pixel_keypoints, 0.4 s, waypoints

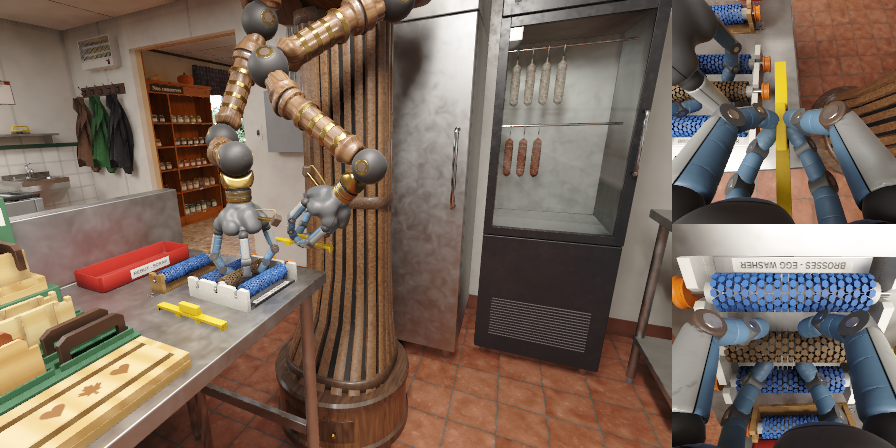R -229 118 897, 3 96 26, -96 10 -27, 53, tips 0 -37 178, 36 -1 177, -1 36 178, -35 1 178. L -99 32 952, -62 58 52, -9 -72 69, 9, tips 0 12 176, 15 -6 175, 5 -16 173, -10 3 175. Base. Camera 390, -3 -96 -26

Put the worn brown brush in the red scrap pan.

R396470494413536492389540497t500509496i489504496m505489496r512494495 L490476500463512497463520503t506463466i452522452m478541461r543481458 B500500500
